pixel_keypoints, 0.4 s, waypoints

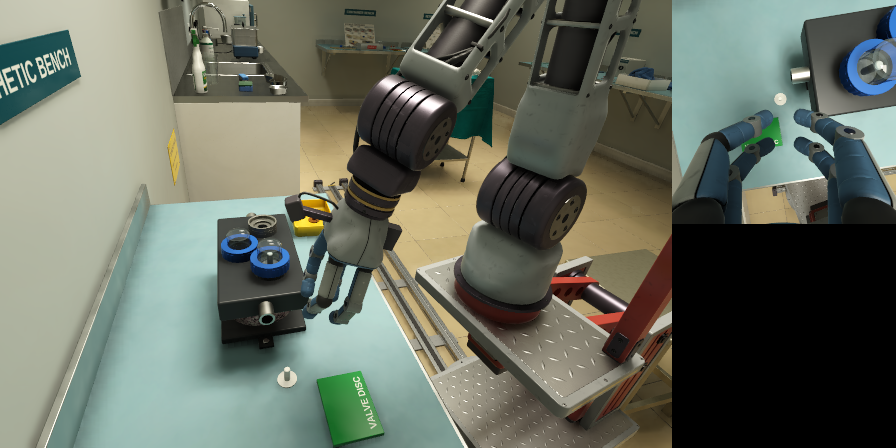R -18 102 497, -36 82 45, -13 -52 84, 22, tips 18 -19 146, 18 19 147, -18 19 147, -18 -19 147. Base. Camera 490, 6 -86 -51

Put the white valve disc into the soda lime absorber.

R522581404487716405481670419t500500500i500500500m500500500r500500500 B500500500
